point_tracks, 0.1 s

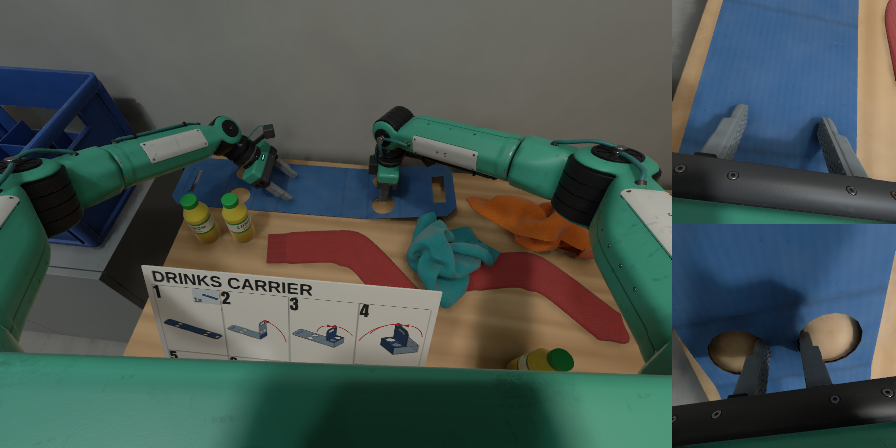R 125 -86 861, 1 56 83, -10 83 -55, 29. L -124 -103 867, 67 47 58, -10 83 -55, 70. Base. Camera 682, 0 -56 -83
0: (388.1, 157.5, 0.761)
1: (382.5, 183.4, 0.875)
2: (382.1, 197.7, 0.847)
10: (251.6, 157.7, 0.798)
11: (285.3, 197.3, 0.843)
12: (291.3, 171.5, 0.892)
base: (0.000, 0.000, 0.000)

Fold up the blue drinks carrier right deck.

0: (382.9, 153.1, 0.752)
1: (381.9, 181.0, 0.862)
2: (381.6, 193.0, 0.840)
10: (252.2, 159.6, 0.802)
11: (285.6, 199.0, 0.848)
12: (291.5, 173.2, 0.897)
